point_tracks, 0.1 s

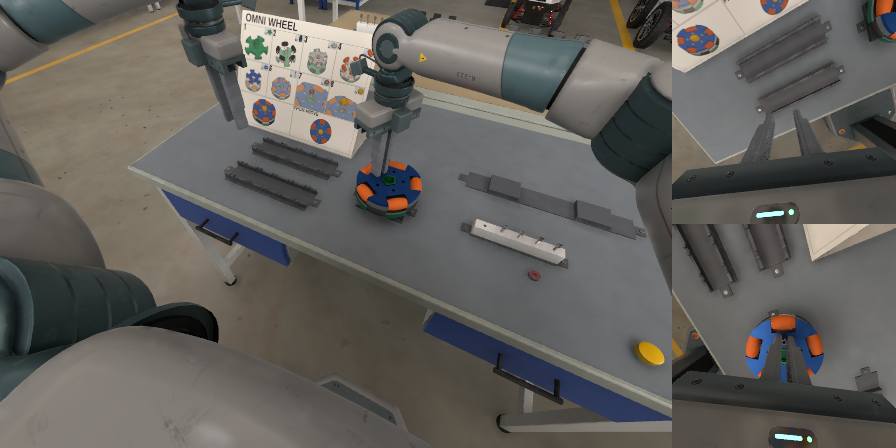R 100 -128 635, 0 60 80, 82 -46 35, 9. L -217 -229 599, 0 60 80, 71 56 -42, 35. Base. Camera 524, 0 -60 -80
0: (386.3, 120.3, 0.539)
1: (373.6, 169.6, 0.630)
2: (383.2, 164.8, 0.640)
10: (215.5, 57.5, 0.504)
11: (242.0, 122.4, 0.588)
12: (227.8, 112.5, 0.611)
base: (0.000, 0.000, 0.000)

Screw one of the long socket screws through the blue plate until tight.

0: (386.5, 120.4, 0.539)
1: (374.3, 167.5, 0.635)
2: (383.0, 167.3, 0.635)
10: (215.5, 57.5, 0.504)
11: (242.0, 122.4, 0.588)
12: (227.9, 112.4, 0.611)
